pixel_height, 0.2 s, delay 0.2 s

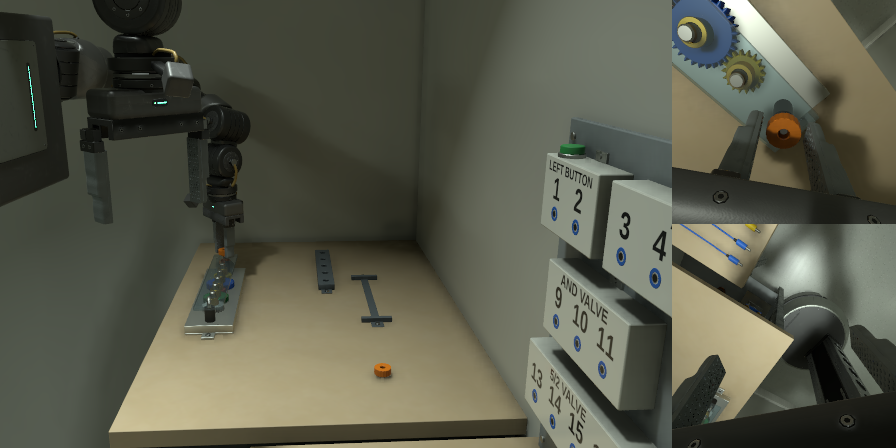R -198 160 671, 0 100 0, -64 0 -77, 110. L -254 446 1383, 0 100 0, -60 0 80, 37. Base. Camera 517, 0 27 96, 100 0 0

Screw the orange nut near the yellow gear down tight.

R153200356 L224249071500501500463 B500500500
